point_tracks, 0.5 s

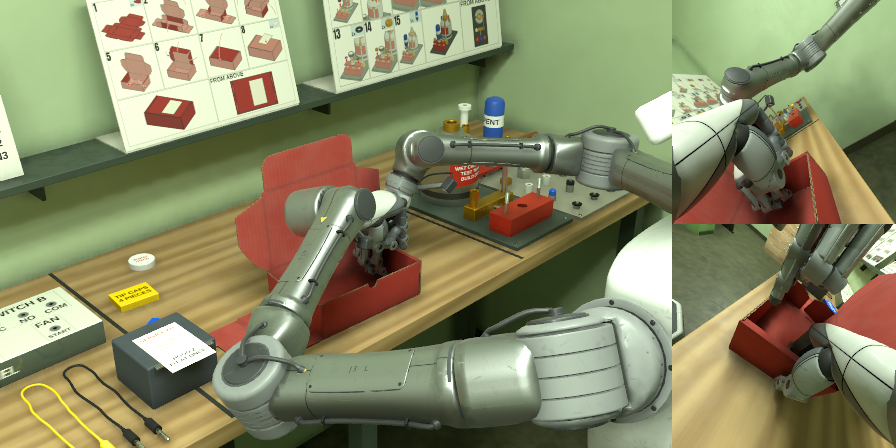R 93 84 1575, 5 89 45, -75 33 -57, 3, tips 17 42 133, 25 61 134, 6 62 133, -11 61 130. L 116 34 1467, 36 62 69, -60 73 -34, 0, tips 22 -48 87, 19 -51 134, 6 -47 81, -11 -43 72. Base. Camera 1573, -2 -90 -43
0: (382.4, 210.4, 1.520)
1: (388.0, 264.7, 1.581)
2: (379.3, 269.2, 1.568)
3: (0.017, 0.042, 0.133)
4: (0.025, 0.061, 0.134)
5: (0.006, 0.062, 0.133)
6: (-0.011, 0.061, 0.130)
10: (378.4, 198.8, 1.384)
11: (397.2, 246.5, 1.464)
12: (403.6, 238.2, 1.471)
13: (0.022, -0.048, 0.087)
14: (0.019, -0.051, 0.134)
15: (0.006, -0.047, 0.081)
16: (-0.011, -0.043, 0.072)
base: (0.000, 0.000, 0.000)

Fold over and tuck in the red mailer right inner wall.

0: (388.7, 209.2, 1.534)
1: (393.5, 263.3, 1.594)
2: (386.2, 267.2, 1.583)
3: (0.019, 0.074, 0.118)
4: (0.022, 0.042, 0.125)
5: (0.006, 0.056, 0.131)
6: (-0.011, 0.054, 0.128)
10: (348.8, 195.0, 1.338)
11: (370.1, 244.5, 1.417)
12: (376.9, 236.0, 1.424)
13: (0.023, -0.047, 0.087)
14: (0.019, -0.052, 0.135)
16: (-0.011, -0.043, 0.071)
